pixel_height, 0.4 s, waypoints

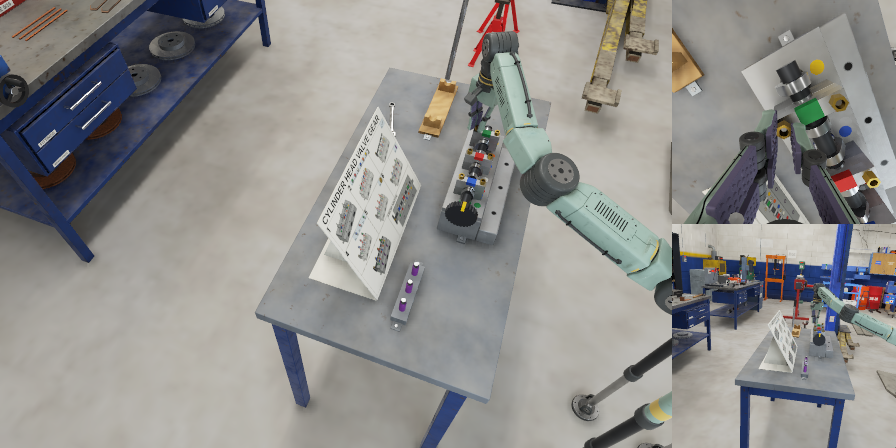R 382 926 1048, 0 100 0, 64 0 -77, 12. Base. Camera 1107, -2 80 60, 100 3 0

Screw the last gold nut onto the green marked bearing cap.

R477123181500609500494 B500501500
